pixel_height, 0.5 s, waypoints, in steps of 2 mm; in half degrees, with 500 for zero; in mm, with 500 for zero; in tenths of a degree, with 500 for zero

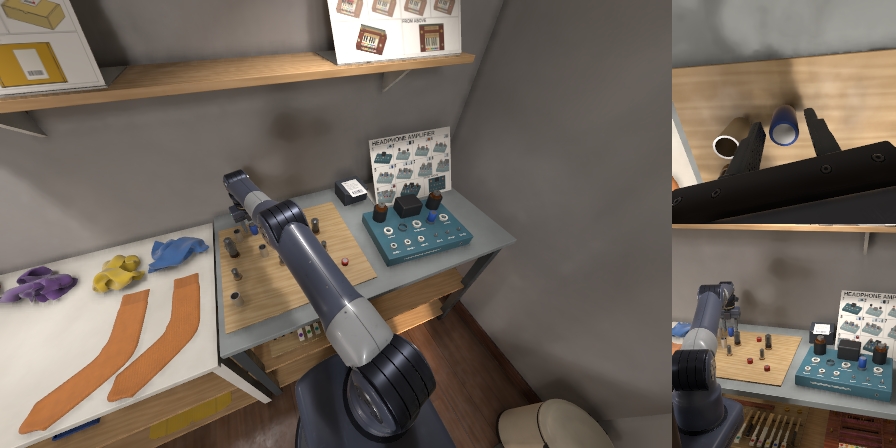R -333 669 636, -3 100 5, 82 0 57, 48. Base. Camera 1567, 0 72 70, 100 0 0

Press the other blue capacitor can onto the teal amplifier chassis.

R252226448499502500470 B500500500
